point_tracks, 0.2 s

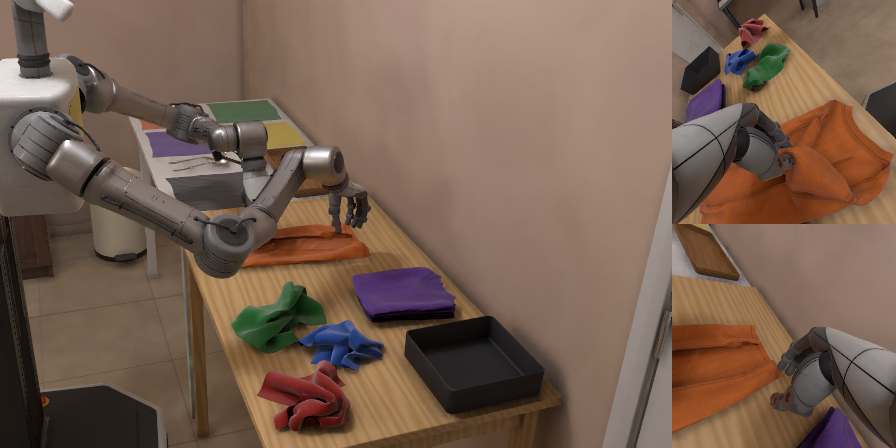R 21 1 1936, -4 89 46, 62 -34 71, 36, tips 14 25 134, 25 77 135, 7 77 135, -11 77 131. L -216 7 1988, -15 75 65, -38 -65 66, 0, tips 18 -45 132, 25 -62 135, 6 -62 135, -11 -57 131. Base. Camera 1747, 4 -90 -44
0: (345.6, 179.5, 1.881)
1: (336.6, 227.4, 1.916)
2: (350.4, 219.8, 1.956)
3: (0.014, 0.025, 0.134)
4: (0.025, 0.077, 0.135)
5: (0.007, 0.077, 0.135)
6: (-0.011, 0.077, 0.131)
10: (254.1, 189.2, 1.910)
11: (249.2, 223.1, 1.995)
12: (251.6, 228.2, 1.981)
13: (0.018, -0.045, 0.132)
14: (0.025, -0.062, 0.135)
15: (0.006, -0.062, 0.135)
16: (-0.011, -0.057, 0.131)
base: (0.000, 0.000, 0.000)

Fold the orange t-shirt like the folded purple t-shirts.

0: (351.3, 179.4, 1.891)
1: (341.8, 227.0, 1.927)
2: (357.0, 219.8, 1.964)
3: (0.015, 0.025, 0.134)
4: (0.025, 0.078, 0.135)
6: (-0.011, 0.078, 0.131)
10: (256.2, 196.2, 1.902)
11: (250.0, 227.9, 1.990)
12: (252.4, 233.3, 1.978)
13: (0.019, -0.056, 0.128)
14: (0.023, -0.053, 0.132)
15: (0.006, -0.058, 0.133)
